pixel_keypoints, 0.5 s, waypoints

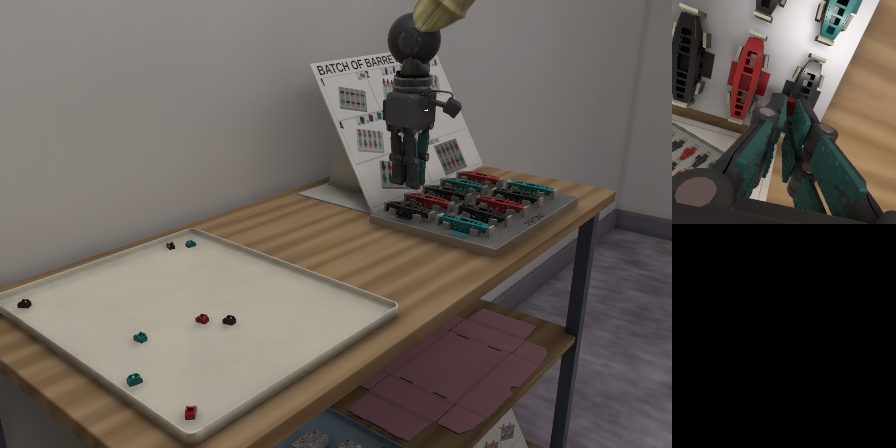R 128 -87 1139, 0 94 35, -62 28 -74, 9. Base. Camera 411, -1 -93 -35

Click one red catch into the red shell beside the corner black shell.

R589327534589423529582426536 B500500500
